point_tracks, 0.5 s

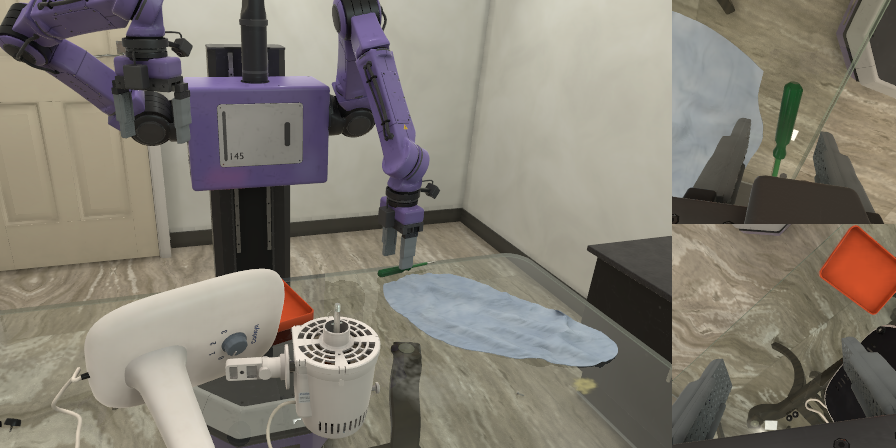R -306 -155 903, -3 92 40, 97 12 -21, 94. L 130 68 1133, -3 92 40, -45 -37 81, 56. Camera 1300, 3 -92 -40
0: (146.3, 57.5, 0.855)
1: (124.5, 128.5, 0.915)
2: (184.9, 134.2, 0.890)
10: (400.9, 202.4, 1.085)
11: (386.9, 247.8, 1.163)
12: (406.3, 262.8, 1.102)

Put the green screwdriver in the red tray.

0: (146.4, 57.6, 0.855)
1: (124.5, 128.5, 0.915)
2: (184.9, 134.3, 0.891)
10: (400.5, 203.7, 1.087)
11: (387.6, 249.7, 1.162)
12: (404.9, 263.1, 1.107)
